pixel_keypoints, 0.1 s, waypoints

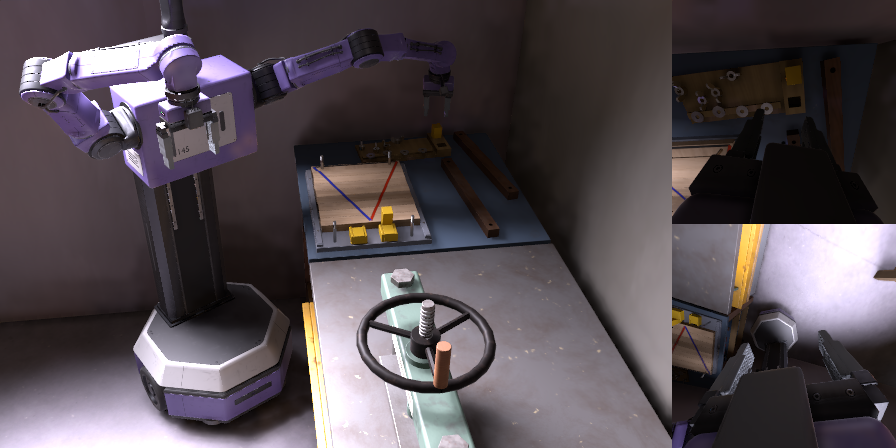R -301 -146 1513, 2 82 57, -80 35 -48, 94. L 326 -366 2355, 2 73 68, 99 7 -10, 55. Base. Camera 1197, -1 -82 -57

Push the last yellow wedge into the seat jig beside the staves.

R348316500 L606280520613325524591328517 B500500500
